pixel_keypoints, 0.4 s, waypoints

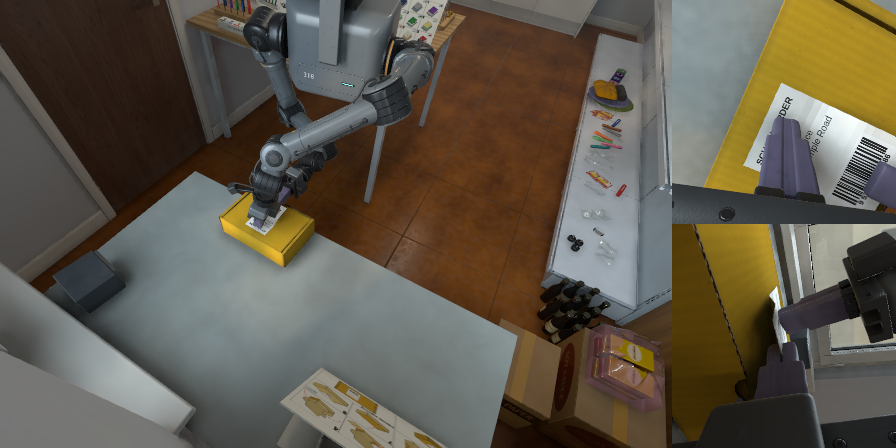R -191 -64 1103, -53 73 -43, -1 -51 -86, 0. L -234 -4 1057, -31 52 80, 30 -74 60, 0. Base. Camera 1705, 6 -61 -79

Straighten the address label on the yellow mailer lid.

R461429499440473507438462491 L428463504424494504421501504 B500500500
